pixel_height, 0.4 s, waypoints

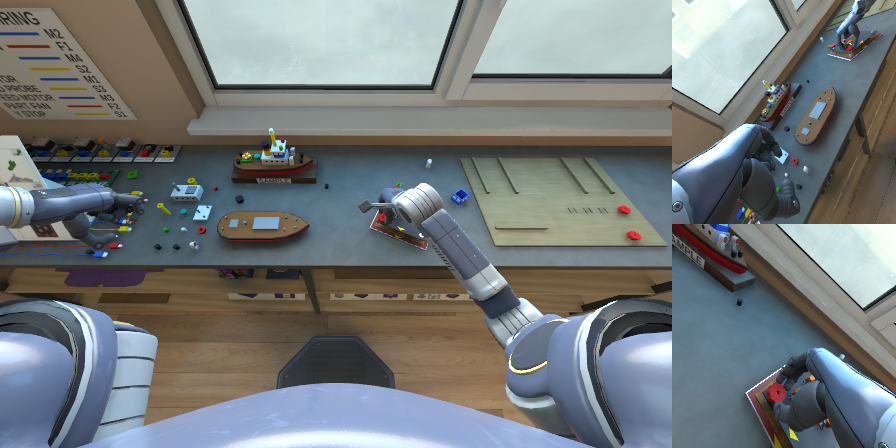R 148 580 398, 0 100 1, -3 -1 100, 22, tips 11 29 124, 24 68 125, 7 65 124, -9 41 57, -22 41 52. L -419 401 242, 1 100 0, -48 0 -88, 21, tips 17 -22 107, 17 -72 108, 6 -43 74, -10 -40 66, -21 -39 60. Base. Head 0 57. Camera 633, 0 84 54, 100 0 0

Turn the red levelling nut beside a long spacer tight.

R384214062499474499512t503493500i500504500m500507500r500500503l501499503 L125229232500500500501t500500500i500500500m500500501r500500500l500501499 B500500500
